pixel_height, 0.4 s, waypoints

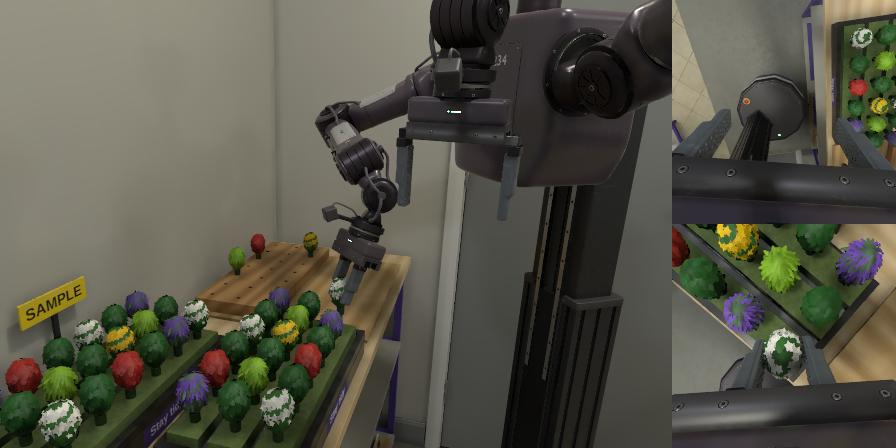R 18 391 864, -34 92 -18, -49 0 87, 36. L 142 129 557, 0 100 0, -88 0 48, 110. Base. Camera 546, 1 28 96, 100 -2 0

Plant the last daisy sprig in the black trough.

R339305129500500500497 L451201417500501500500 B500500500
